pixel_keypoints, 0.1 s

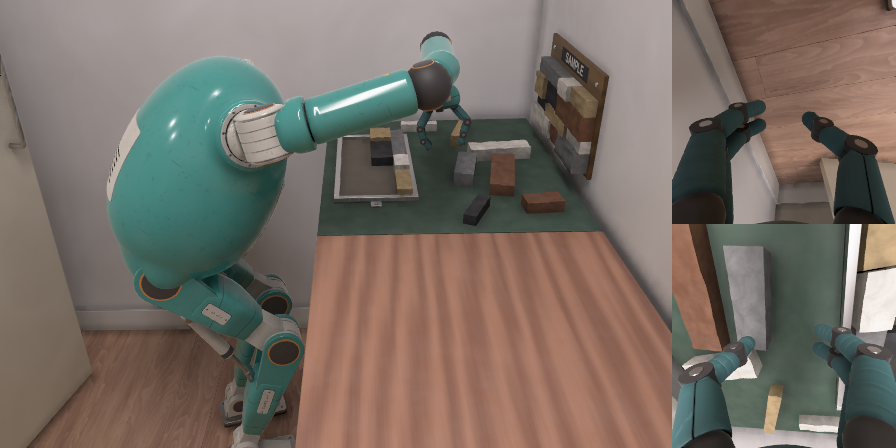R 271 -207 1600, 17 87 47, -98 8 20, 64, tips 0 -41 145, 12 40 146, -12 40 147. L -460 249 2131, -1 84 54, -27 52 -81, 40, tips 0 29 146, 12 -28 147, -12 -28 147. Base. Camera 1484, -3 -87 -49

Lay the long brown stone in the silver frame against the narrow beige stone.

R626311485646379485608382487t500500500i500500500m500500500 L357567500356620498366601502t500500500i500500500m500500500 B500500500
